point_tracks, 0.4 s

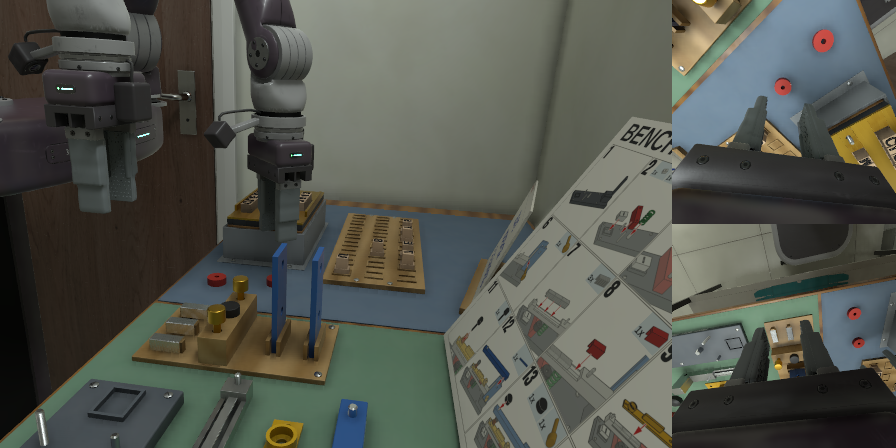R -236 -31 498, -5 95 30, 14 -29 95, 38. L -80 4 659, -5 95 31, -54 -29 79, 40. Base. Camera 292, 5 -95 -30
0: (96.6, 73.1, 0.462)
1: (90.7, 200.6, 0.471)
2: (123.6, 187.4, 0.526)
10: (277.7, 138.1, 0.621)
11: (267.3, 219.5, 0.682)
12: (286.8, 232.2, 0.635)
base: (0.000, 0.000, 0.000)

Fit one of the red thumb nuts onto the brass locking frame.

0: (97.7, 73.3, 0.463)
1: (91.7, 200.6, 0.471)
2: (124.5, 187.4, 0.526)
10: (276.8, 176.0, 0.635)
11: (269.5, 252.3, 0.698)
12: (281.7, 267.9, 0.646)
